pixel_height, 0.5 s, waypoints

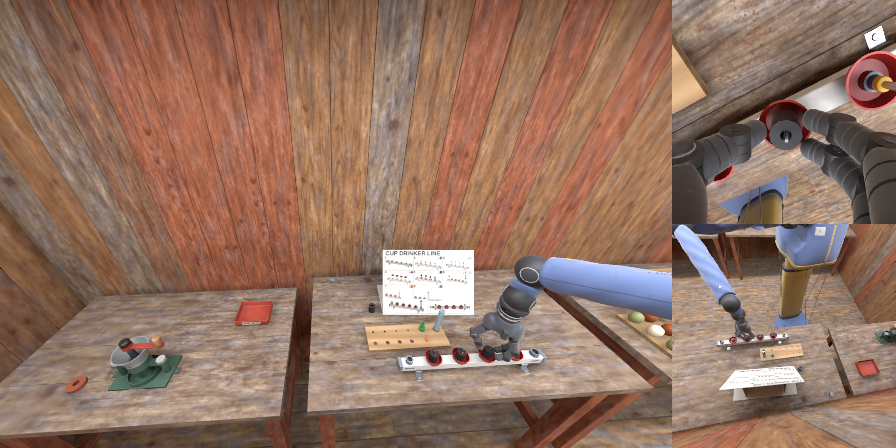R 543 786 475, 1 100 1, 89 0 -47, 33, tips 0 -28 176, 15 27 178, -15 27 178. Base. Camera 887, 0 49 87, 100 1 0

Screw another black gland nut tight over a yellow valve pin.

R488348101500412501501t500499500i500500500m500501500 B500500500
